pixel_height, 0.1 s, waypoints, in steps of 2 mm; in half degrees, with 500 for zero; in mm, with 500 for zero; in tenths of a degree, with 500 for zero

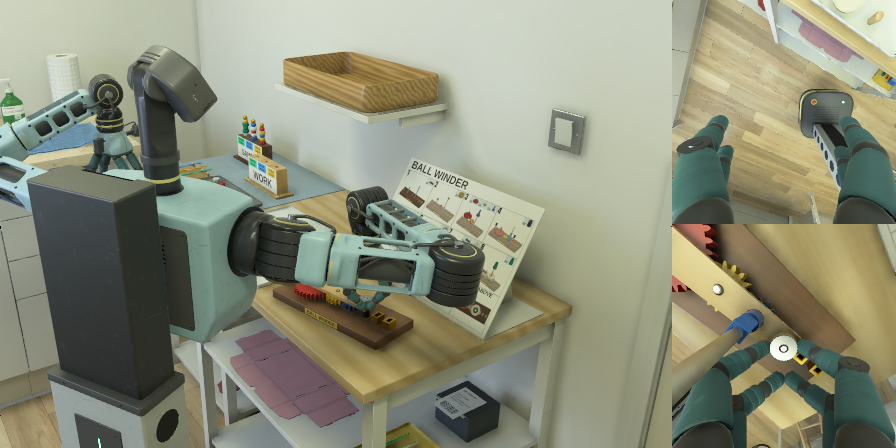R 65 749 1317, 0 100 0, 100 0 -3, 25, tips 18 -21 130, 19 21 131, -19 8 127, -19 -7 126. L -504 574 1545, 0 100 0, 88 0 -47, 112, tips 19 66 131, 19 -66 131, -19 -66 131, -19 66 131. Base. Camera 1620, 0 40 92, 100 0 0

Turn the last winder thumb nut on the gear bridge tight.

R372299435500411500503t500499500i500501500m500501500r500499500 L117185523 B500499500
